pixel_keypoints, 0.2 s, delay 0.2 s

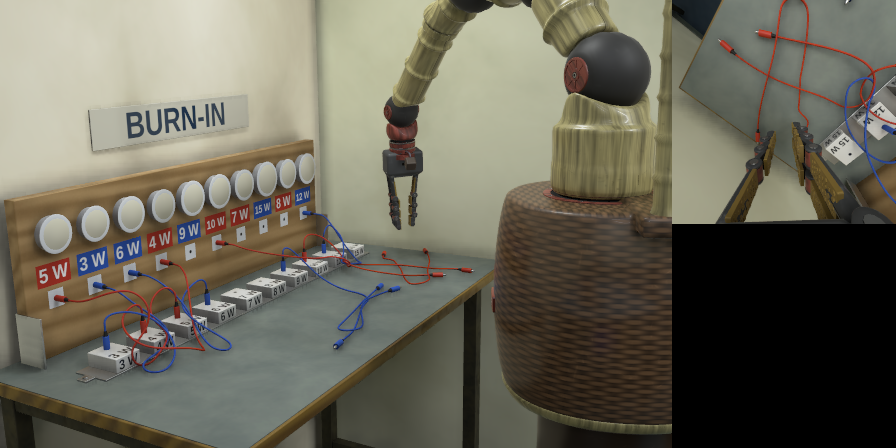R 172 -14 1963, 5 94 34, -98 12 -17, 26. Base. Camera 1309, -3 -98 -22

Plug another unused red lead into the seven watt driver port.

R589442533598508528581509530
